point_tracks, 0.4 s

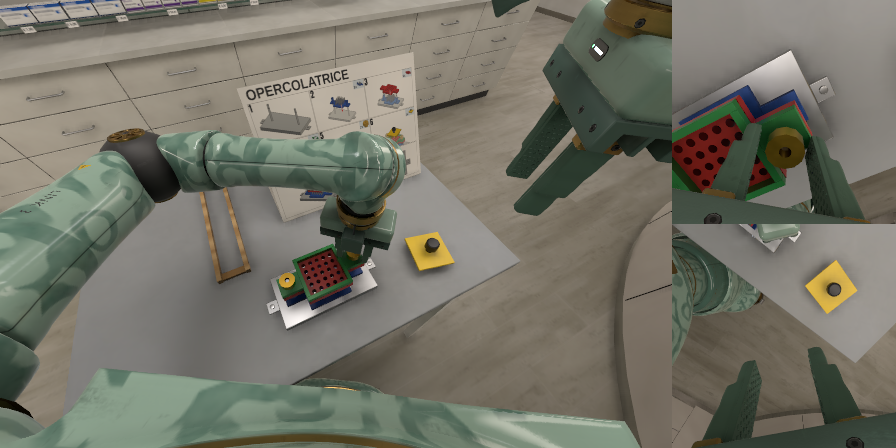R 183 -39 231, -1 58 81, 24 -79 57, 39. L 32 54 462, -2 58 81, 96 23 -14, 37. Base. Camera 499, 0 -58 -81
0: (668.2, 24.7, 0.134)
1: (533.9, 205.1, 0.215)
2: (521.2, 161.8, 0.248)
10: (358.1, 212.5, 0.364)
11: (366.9, 255.4, 0.458)
12: (337.5, 248.1, 0.466)
base: (0.000, 0.000, 0.000)

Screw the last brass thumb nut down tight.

0: (668.2, 24.9, 0.134)
1: (534.0, 205.1, 0.215)
2: (521.4, 161.8, 0.248)
10: (358.6, 211.7, 0.364)
11: (364.4, 244.1, 0.471)
12: (340.5, 259.3, 0.451)
